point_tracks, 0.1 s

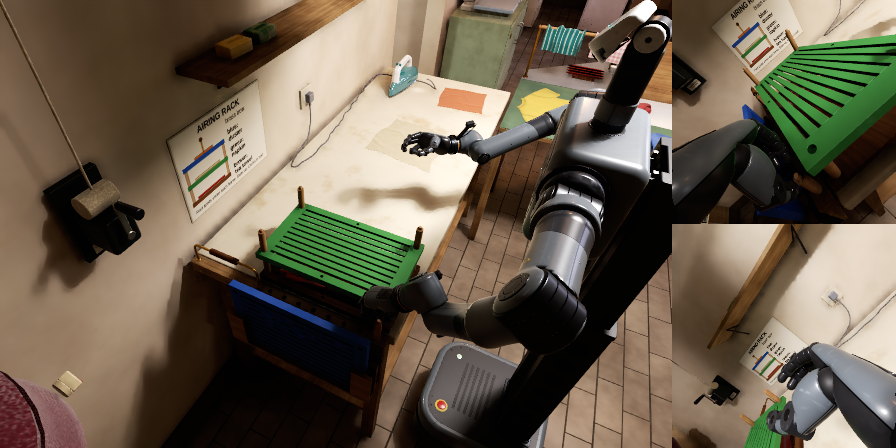R 251 -241 1376, -69 49 -53, -72 -48 50, 40, tips 17 18 123, 26 75 124, 6 75 125, -13 40 66. L 111 235 1094, -1 73 69, 84 37 -39, 26, tips 17 -25 124, 25 -68 125, 6 -68 124, -13 -40 67. Base. Camera 1885, 0 -72 -69
0: (433.6, 134.4, 1.440)
1: (420.2, 152.3, 1.361)
2: (405.1, 145.0, 1.391)
3: (0.017, 0.018, 0.123)
4: (0.026, 0.075, 0.124)
5: (0.006, 0.075, 0.125)
6: (-0.013, 0.040, 0.066)
10: (381.9, 285.4, 1.011)
11: (386.0, 318.6, 1.085)
12: (370.2, 310.5, 1.103)
13: (0.017, -0.025, 0.124)
14: (0.025, -0.068, 0.125)
15: (0.006, -0.068, 0.124)
16: (-0.013, -0.040, 0.067)
base: (0.000, 0.000, 0.000)

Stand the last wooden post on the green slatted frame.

0: (433.7, 134.4, 1.440)
1: (420.2, 152.3, 1.361)
2: (405.1, 145.0, 1.391)
4: (0.026, 0.074, 0.124)
10: (382.2, 285.7, 1.012)
11: (386.3, 318.8, 1.086)
12: (370.6, 310.7, 1.103)
14: (0.025, -0.068, 0.124)
